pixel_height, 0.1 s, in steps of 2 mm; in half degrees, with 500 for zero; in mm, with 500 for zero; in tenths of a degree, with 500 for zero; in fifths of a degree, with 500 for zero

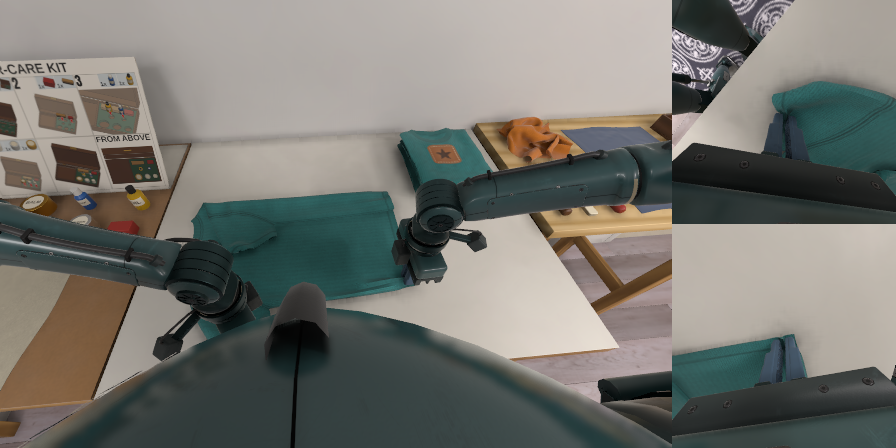R 146 505 266, -1 100 -1, 14 -1 -99, 7. L -160 505 160, 0 100 -1, -62 1 79, 6. Base. Head -6 52. Camera 1300, 0 78 62, 100 0 0

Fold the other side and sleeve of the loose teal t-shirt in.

R408277396500501500499 L244331397500500501499
